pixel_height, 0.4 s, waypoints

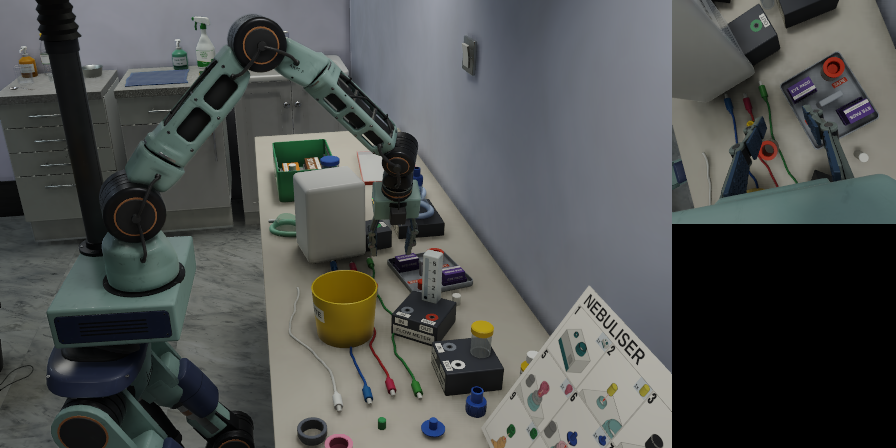R 109 699 1333, -2 92 38, 100 0 5, 66. Base. Camera 793, -1 43 90, 100 2 0

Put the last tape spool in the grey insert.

R368263081487534501500 B500500500
